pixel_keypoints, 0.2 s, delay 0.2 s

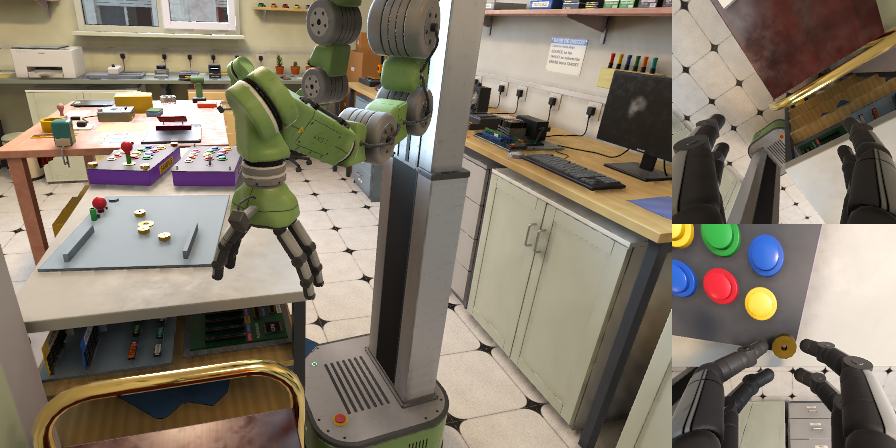R -335 -298 1666, -3 91 41, -28 -40 87, 34, tips 18 -25 146, 18 26 147, -18 19 145, -18 -20 145. L -103 77 685, -3 91 41, -95 -15 27, 126, tips 18 74 147, 18 -74 147, -18 -74 147, -18 74 147. Base. Camera 494, 3 -91 -41

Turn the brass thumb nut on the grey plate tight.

R406324502411375509404372497t500500501i500500501m500505502r500496501 L429465500389562500476589500 B500500500
